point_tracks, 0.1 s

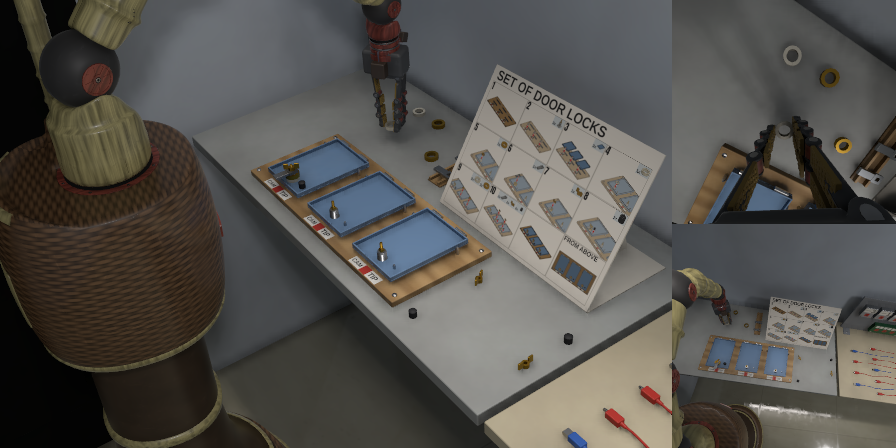R 124 -237 2084, 11 78 61, 90 19 -40, 27. Base. Camera 1959, -10 -79 -61
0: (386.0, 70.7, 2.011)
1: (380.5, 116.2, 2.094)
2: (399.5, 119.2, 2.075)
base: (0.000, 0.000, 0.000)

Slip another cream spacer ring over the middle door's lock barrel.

0: (380.6, 59.7, 1.970)
1: (380.5, 107.7, 2.046)
2: (388.9, 109.0, 2.038)
